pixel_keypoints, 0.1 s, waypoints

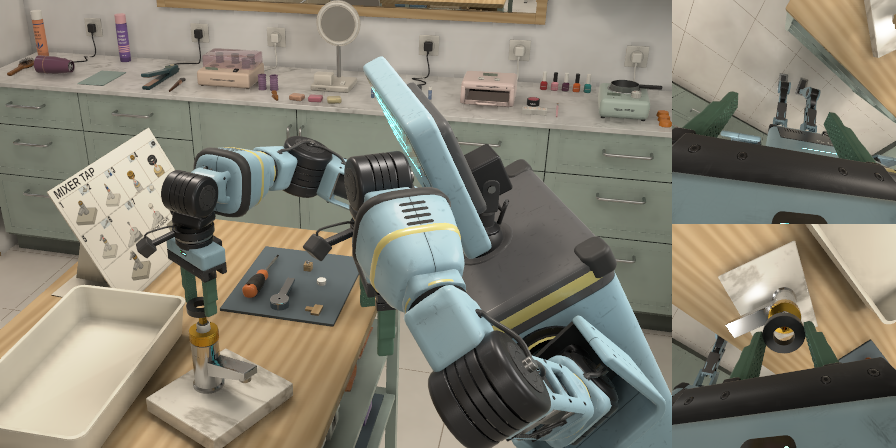R -237 137 1421, 1 89 45, -68 -32 66, 50. L 55 132 1107, 1 89 45, -16 -44 88, 110. Base. Camera 1825, -1 -90 -45

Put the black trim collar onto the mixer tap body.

R360531504374632506356613501 L540527500 B500500500
